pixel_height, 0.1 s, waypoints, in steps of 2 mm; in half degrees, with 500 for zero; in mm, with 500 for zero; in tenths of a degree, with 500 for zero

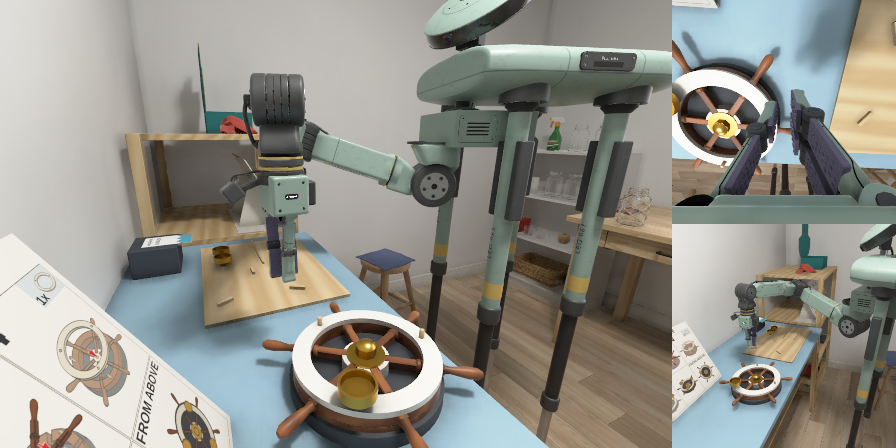R -78 200 446, 0 100 -1, -45 1 89, 14. Base. Camera 1144, 0 28 96, 100 0 0

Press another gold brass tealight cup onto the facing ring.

R259247469500510500500 B500500500
